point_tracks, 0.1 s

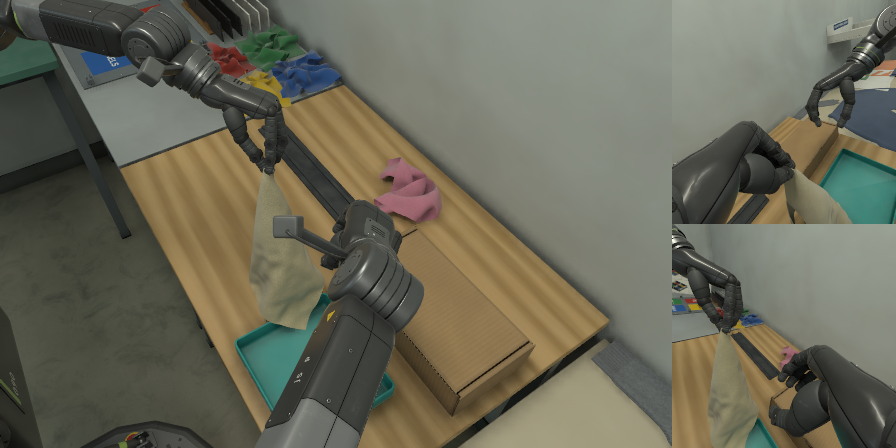R -1 28 707, -36 29 89, 42 -80 43, 34, tips 14 23 124, 21 71 125, 4 71 125, -13 72 122, -28 74 110. L -102 -88 759, 20 87 45, -98 16 12, 0, tips 14 -44 124, 21 -51 126, 4 -47 124, -13 -47 122, -27 -49 109. Base. Camera 841, 0 -65 -76
0: (371.1, 217.3, 0.601)
1: (325.6, 259.6, 0.696)
2: (342.2, 227.8, 0.719)
3: (0.014, 0.023, 0.124)
4: (0.021, 0.071, 0.125)
5: (0.004, 0.071, 0.125)
6: (-0.013, 0.072, 0.122)
7: (-0.028, 0.074, 0.110)
10: (242.9, 81.9, 0.705)
11: (259.0, 164.1, 0.760)
12: (272.1, 161.8, 0.758)
13: (0.014, -0.044, 0.124)
14: (0.021, -0.051, 0.126)
15: (0.004, -0.047, 0.124)
16: (-0.013, -0.047, 0.122)
17: (-0.027, -0.049, 0.109)
base: (0.000, 0.000, 0.000)

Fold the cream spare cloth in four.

0: (374.6, 224.8, 0.607)
1: (324.6, 260.4, 0.702)
2: (343.6, 230.1, 0.725)
3: (0.015, 0.023, 0.124)
6: (-0.013, 0.071, 0.122)
7: (-0.028, 0.073, 0.110)
10: (236.2, 71.2, 0.694)
11: (256.3, 153.0, 0.756)
12: (269.4, 150.3, 0.753)
13: (0.019, -0.074, 0.108)
14: (0.019, -0.031, 0.116)
15: (0.005, -0.040, 0.121)
